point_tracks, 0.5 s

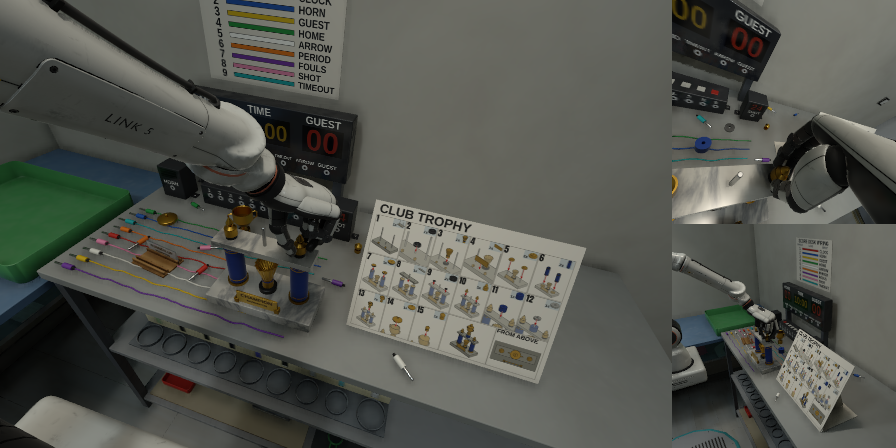R -74 41 633, -9 77 63, 77 -34 54, 17, tips 21 46 176, 34 85 178, 9 84 177, -15 61 79, -31 60 72. Base. Camera 634, 8 -78 -62
0: (299.8, 194.3, 0.558)
1: (291.2, 246.4, 0.623)
2: (306.3, 239.5, 0.643)
3: (0.021, 0.046, 0.176)
4: (0.034, 0.085, 0.178)
5: (0.009, 0.084, 0.177)
6: (-0.015, 0.061, 0.079)
7: (-0.031, 0.060, 0.072)
base: (0.000, 0.000, 0.000)

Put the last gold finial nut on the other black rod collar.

0: (299.4, 194.3, 0.560)
1: (293.6, 242.9, 0.634)
2: (304.4, 243.4, 0.636)
3: (0.023, 0.061, 0.172)
4: (0.033, 0.077, 0.176)
5: (0.008, 0.079, 0.175)
